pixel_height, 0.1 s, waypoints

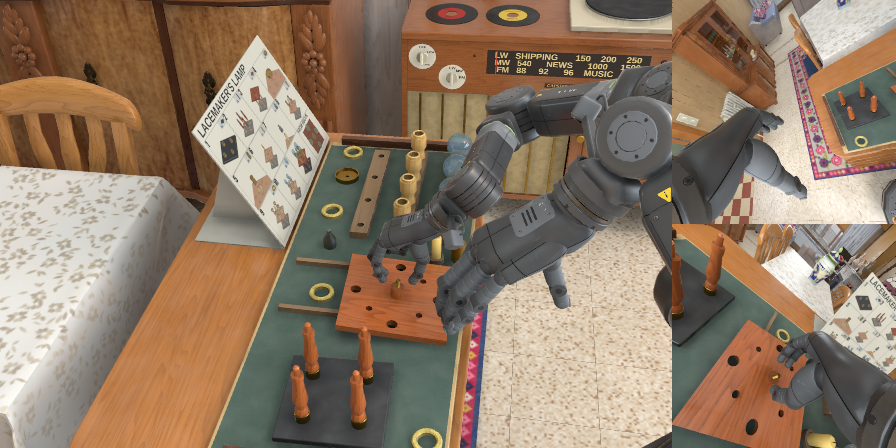R 56 915 1023, -9 100 2, -97 -9 22, 36, tips 15 21 124, 24 72 125, 6 72 126, -10 40 66, -21 39 59. L 140 562 580, 0 100 0, 100 0 4, 96, tips 15 12 123, 21 -106 124, 4 -106 125, -13 -107 122, -28 -104 102. Base. Camera 994, -4 61 79, 100 6 0

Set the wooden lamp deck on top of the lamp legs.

R397283059500500500501t500500500i500500500m500500500r500500499l501499498 L503302432500500500500 B500500500
